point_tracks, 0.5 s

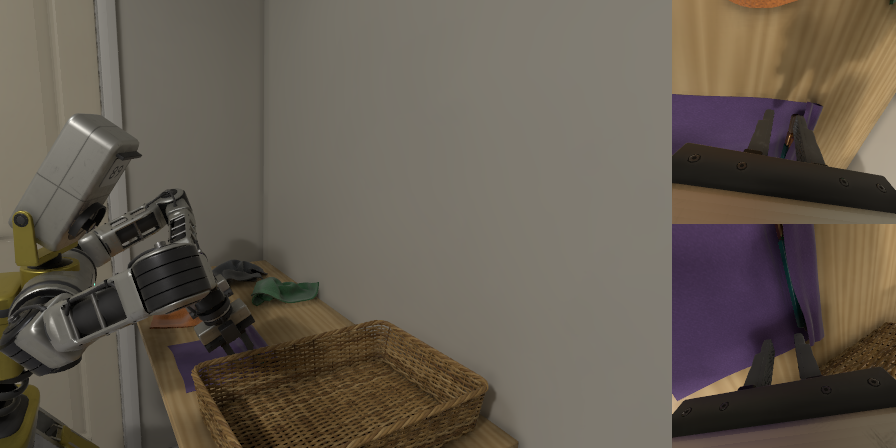R -198 292 979, 37 84 40, 79 -51 33, 27. L -279 257 1131, 36 84 40, 80 -50 33, 27. Base. Camera 532, 4 -98 -21
0: (218.3, 315.1, 0.930)
1: (235.0, 363.2, 0.971)
2: (253.5, 350.2, 0.986)
10: (201.5, 287.6, 1.083)
11: (232.5, 319.6, 1.139)
12: (216.2, 330.3, 1.123)
base: (0.000, 0.000, 0.000)

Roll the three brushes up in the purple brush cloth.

0: (209.3, 308.5, 0.916)
1: (212.0, 362.7, 0.943)
2: (233.3, 353.8, 0.962)
10: (191.6, 281.9, 1.067)
11: (212.9, 322.2, 1.114)
12: (194.2, 329.2, 1.094)
